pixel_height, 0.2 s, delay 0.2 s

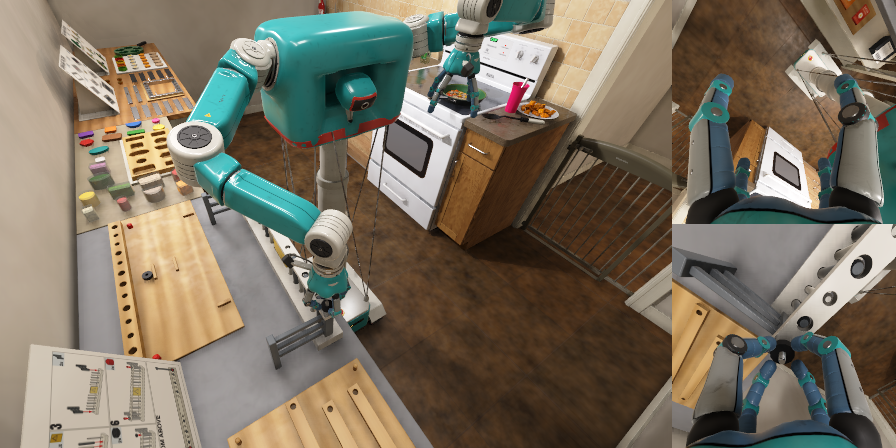R -4 600 376, -1 100 -1, 90 1 44, 28, tips 0 -20 122, 20 0 122, 0 21 122, -22 0 122. L 309 318 801, 0 100 0, -84 0 -54, 126, tips 0 73 123, 73 0 123, 0 -73 123, -73 0 123. Base. Camera 764, 2 69 72, 100 -3 0

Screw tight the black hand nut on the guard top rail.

R326302163501391500505t500497501i504500501m500503501r498500501 L450102446 B500500500
